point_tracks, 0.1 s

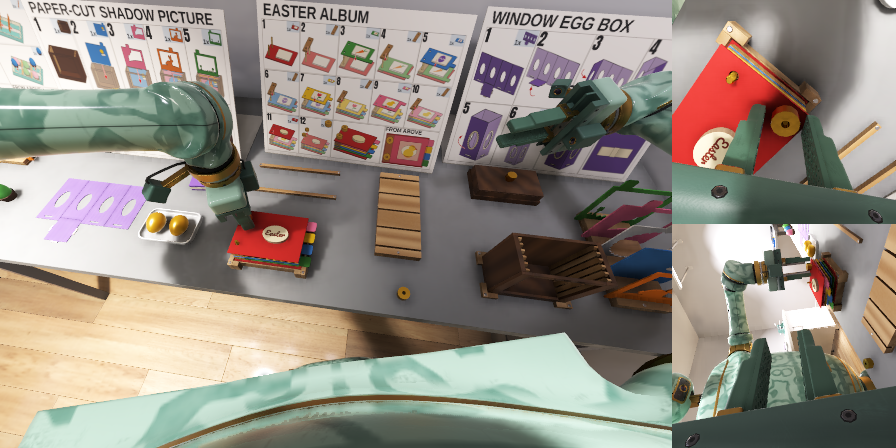R 279 -144 405, -98 21 2, 10 36 93, 24. L -169 -17 475, 0 49 87, -33 -82 46, 32. Base. Head -7 60. Camera 478, 0 -50 -87
0: (586.4, 115.6, 0.402)
1: (518.8, 122.2, 0.384)
2: (503.6, 141.4, 0.425)
10: (218.9, 170.4, 0.371)
11: (242.1, 202.7, 0.487)
12: (246.8, 225.3, 0.463)
base: (0.000, 0.000, 0.000)
head: (-0.129, 1.049)

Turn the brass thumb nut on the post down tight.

0: (586.6, 115.6, 0.402)
1: (518.8, 122.2, 0.384)
2: (503.6, 141.4, 0.425)
10: (218.7, 170.6, 0.372)
11: (241.4, 203.0, 0.488)
12: (247.4, 225.2, 0.464)
head: (-0.130, 1.047)
